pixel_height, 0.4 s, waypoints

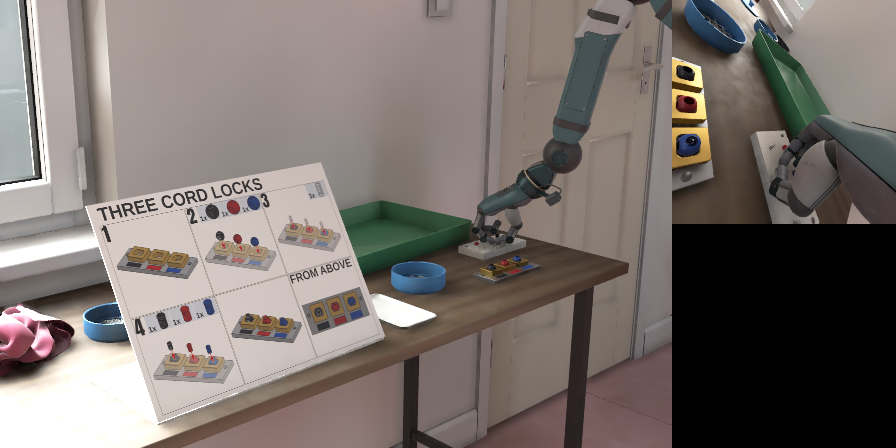R 325 546 1817, -4 99 15, -97 -7 21, 0, tips 17 36 107, 19 51 108, 7 43 73. Base. Camera 563, 0 27 96, 100 0 0

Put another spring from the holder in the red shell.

R492243019500499500500t500502500i500498499m500500499 B500500499
